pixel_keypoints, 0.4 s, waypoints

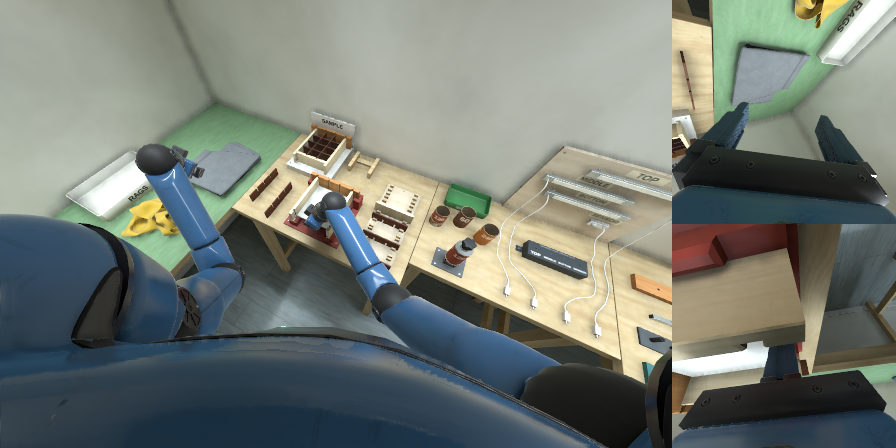R -105 -3 861, -44 25 86, -46 76 -46, 0. L -485 -190 712, -36 -21 91, -83 -38 -42, 94. Base. Camera 771, 0 -52 -85

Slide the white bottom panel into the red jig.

R482475448471487455468493454 L336407500 B500500500
